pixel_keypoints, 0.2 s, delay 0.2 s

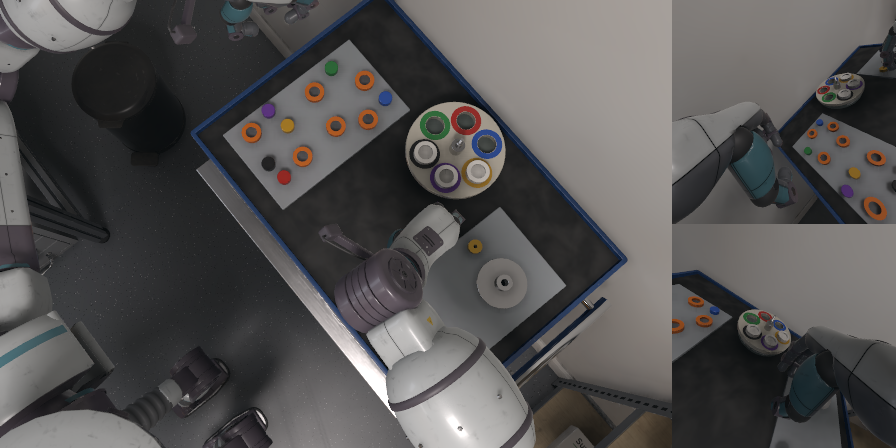R 131 27 951, 1 15 99, 78 -62 9, 46, tips 22 25 153, 33 91 155, 9 91 155. L -100 -309 911, 1 16 99, -95 32 -4, 24, tips 24 -27 133, 25 -89 135, 8 -54 93. Base. Camera 1042, 0 -17 -99

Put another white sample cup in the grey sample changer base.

R581599510551620509590589508t499500500i500501500 L425142500424209500448197500t500500500i500500500m500500500 B500500500
